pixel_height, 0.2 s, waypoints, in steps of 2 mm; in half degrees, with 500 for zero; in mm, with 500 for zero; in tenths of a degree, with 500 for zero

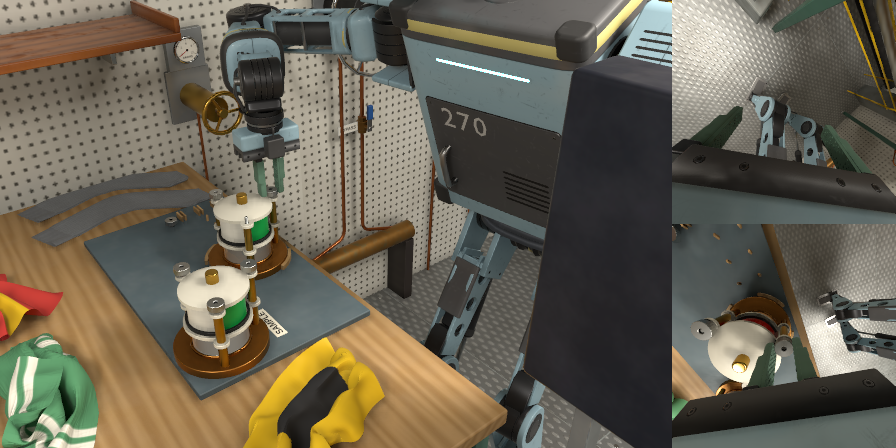R -137 539 1055, 0 100 0, 87 0 49, 24. L 369 779 803, -26 95 15, -88 -30 37, 110. Base. Camera 1487, -1 51 86, 100 3 0

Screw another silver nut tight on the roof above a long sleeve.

R270186474500467500515 L562371354 B500500500
